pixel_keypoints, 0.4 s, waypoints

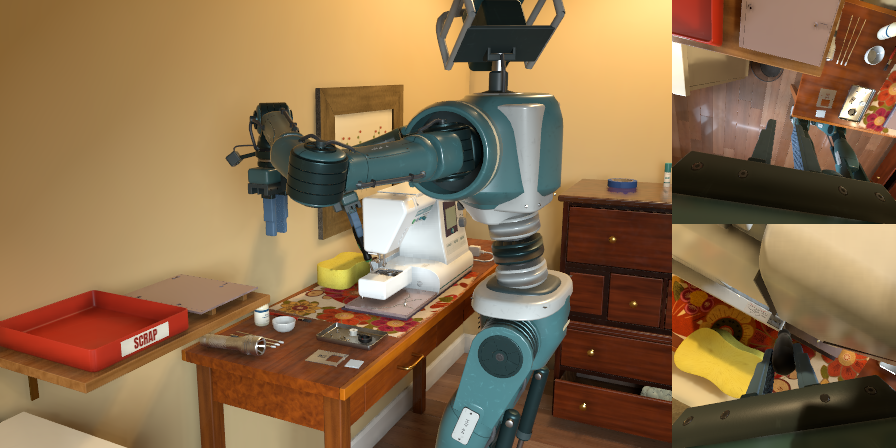R 65 22 1960, 34 92 18, 19 12 -97, 25. L -115 8 1324, 1 98 21, 51 -19 84, 23. Base. Camera 1382, -2 -98 -21

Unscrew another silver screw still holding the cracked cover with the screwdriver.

R507453500519512492524509509 L438412500
